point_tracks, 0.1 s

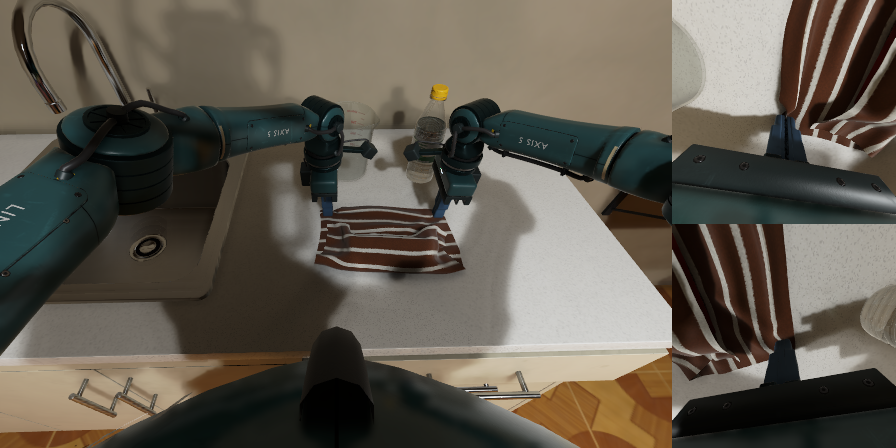R 216 -28 670, -4 66 75, 0 -75 66, 0. L -17 -32 675, 3 67 75, -1 75 -67, 2. Base. Head 0 48. Camera 1403, 0 -67 -74
0: (456.0, 164.3, 0.580)
1: (438.6, 213.4, 0.663)
2: (436.7, 206.5, 0.677)
10: (323.3, 161.9, 0.585)
11: (326.6, 211.5, 0.667)
12: (326.9, 204.0, 0.682)
base: (0.000, 0.000, 0.000)
head: (0.002, 0.838)

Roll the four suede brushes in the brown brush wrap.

0: (455.9, 165.1, 0.582)
1: (438.8, 214.5, 0.664)
2: (436.6, 206.8, 0.679)
10: (323.1, 163.2, 0.587)
11: (326.4, 212.7, 0.669)
12: (326.7, 205.0, 0.684)
head: (0.002, 0.836)
